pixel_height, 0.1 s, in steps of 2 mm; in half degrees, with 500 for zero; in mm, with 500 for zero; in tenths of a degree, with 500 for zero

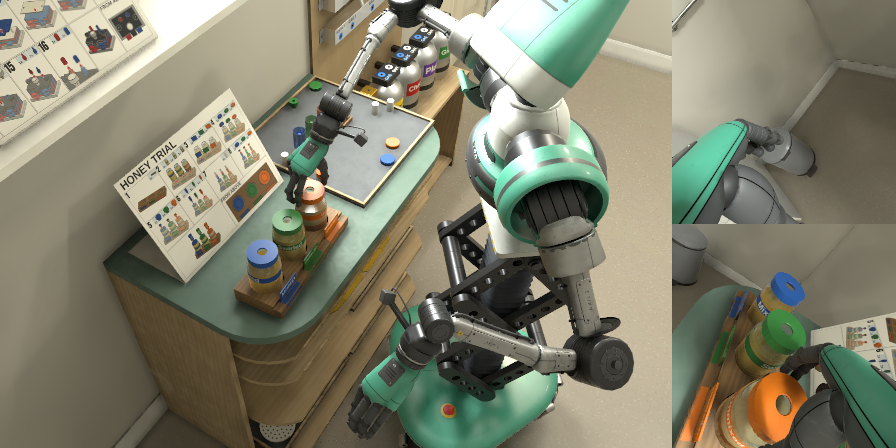R -70 1138 1129, -1 100 1, -70 0 -71, 80, tips 15 -1 124, 24 94 125, 6 94 125, -10 40 66, -22 39 60. L 71 1113 550, 1 100 -1, 79 0 61, 96, tips 15 12 123, 21 -106 124, 4 -106 125, -12 -107 122, -28 -104 102. Base. Camera 2083, 0 74 67, 100 1 0

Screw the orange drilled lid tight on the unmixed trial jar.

R309190472499469499501t500500500i500501500m500500500r500500500l501500499 L377403485 B500500500
